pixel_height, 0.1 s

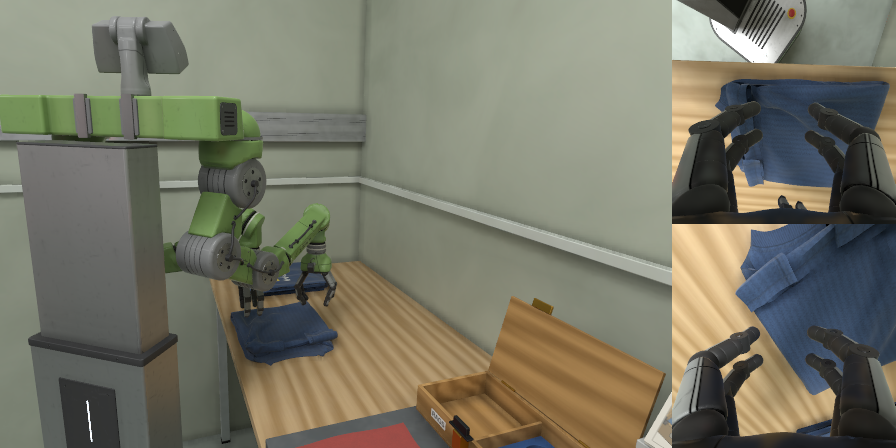R -51 538 1328, 0 100 -4, -99 1 13, 52, tips 19 -34 147, 18 34 147, -18 34 147, -18 -34 147. L -238 538 1257, 1 100 -3, -35 3 94, 52, tips 18 34 147, 18 -34 147, -18 -34 147, -18 34 147. Base. Camera 650, 0 22 98, 100 -2 0

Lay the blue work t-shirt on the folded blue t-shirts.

R313296115500481500499t500500500i500500500m500500500r500501500 L249303115499500499499t500500500i500500500m500501500r500499500 B500500500
